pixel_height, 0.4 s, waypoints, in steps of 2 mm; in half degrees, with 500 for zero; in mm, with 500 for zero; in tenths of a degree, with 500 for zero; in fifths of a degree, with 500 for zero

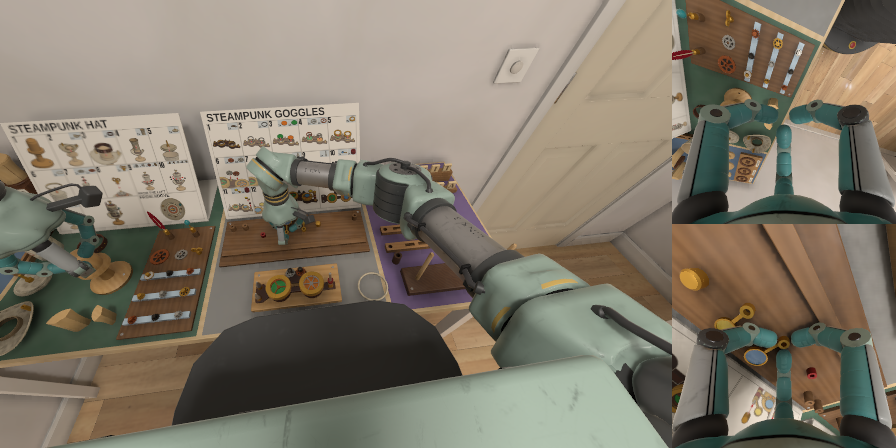R -142 577 413, 0 100 0, -85 0 -53, 19, tips 0 -17 133, 15 9 132, -14 8 132. L -411 353 190, -1 100 0, 85 1 -53, 16, tips 0 15 133, 14 -8 133, -14 -8 133. Base. Head -8 52. Camera 1387, 0 79 61, 100 0 0

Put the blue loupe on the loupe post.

R286233405500500500491t500505500i496498500m504498500 L081263517500500500499t500499500i500500500m500500500 B500500500
